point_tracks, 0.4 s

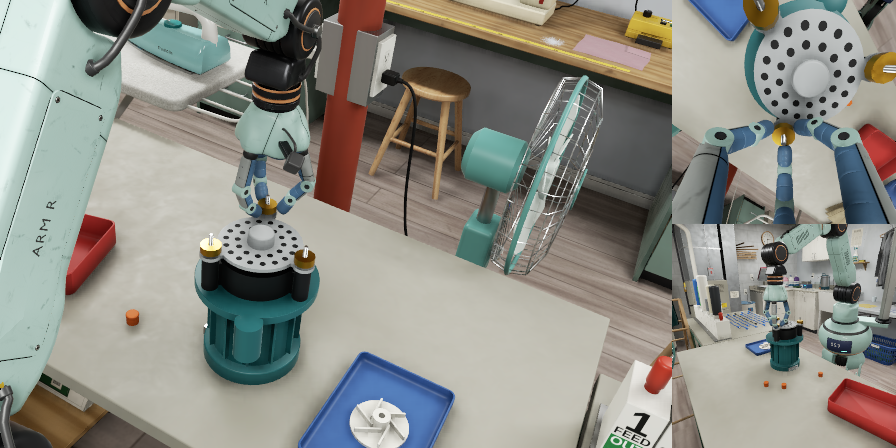R -94 -31 918, -13 80 58, -98 -20 7, 27, tips 0 -22 146, 19 10 146, -18 12 146. Base. Camera 733, 13 -81 -58
0: (272.7, 122.0, 0.848)
1: (283.1, 203.6, 0.917)
2: (249.4, 196.6, 0.920)
3: (0.000, -0.022, 0.146)
4: (0.019, 0.010, 0.146)
5: (-0.018, 0.012, 0.146)
base: (0.000, 0.000, 0.000)

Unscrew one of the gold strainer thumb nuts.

0: (272.5, 121.9, 0.848)
1: (272.6, 210.2, 0.901)
2: (260.1, 190.0, 0.936)
3: (0.000, -0.023, 0.146)
5: (-0.020, 0.012, 0.146)
